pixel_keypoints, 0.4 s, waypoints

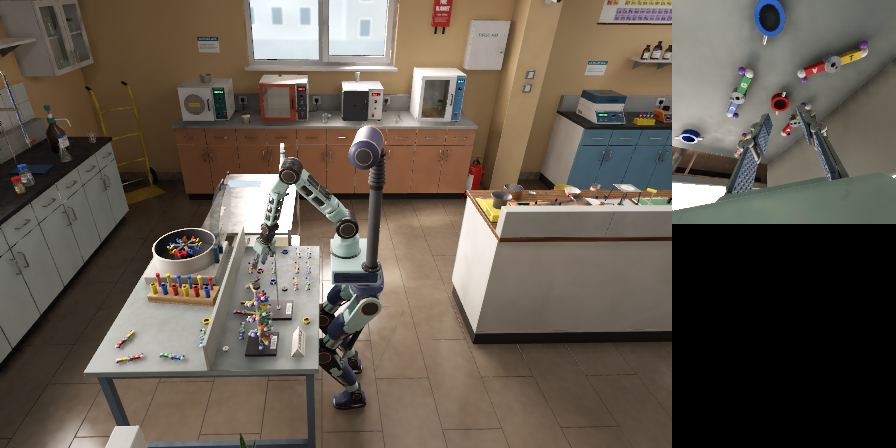R -402 206 2190, -30 69 66, -63 38 -68, 46. Base. Camera 1351, 1 -86 -51

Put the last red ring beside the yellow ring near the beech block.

R428543507429560507419568507
